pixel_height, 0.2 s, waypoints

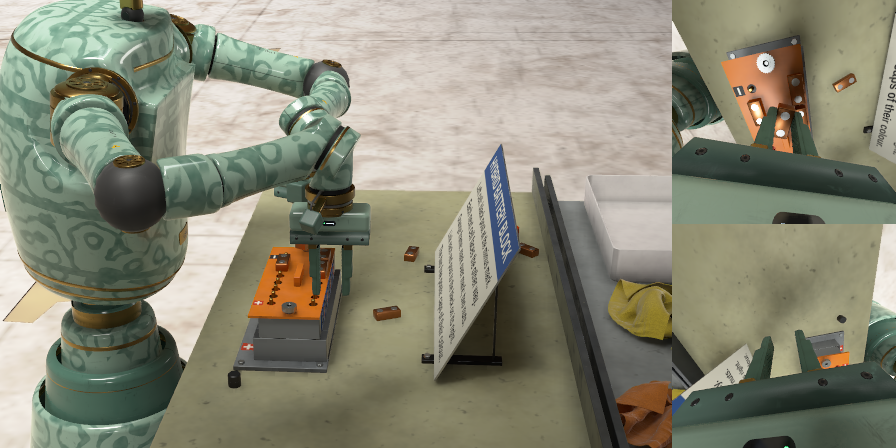R -18 657 1374, -1 100 0, -100 -1 7, 31. L -61 725 1718, -1 100 0, 87 1 -50, 21. Base. Camera 875, -1 38 93, 100 2 0

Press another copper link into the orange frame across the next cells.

R330284217 L291243147500472500479 B500500500
